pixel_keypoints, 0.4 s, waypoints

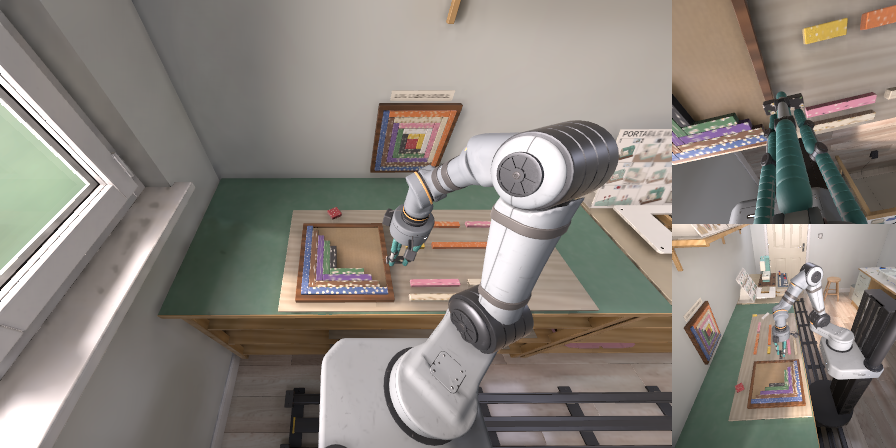R 194 108 741, 0 63 77, 86 -40 32, 32. Base. Head 0 50. Camera 1519, 0 -64 -77

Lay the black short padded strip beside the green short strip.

R530516506520554507531545504 B500501500
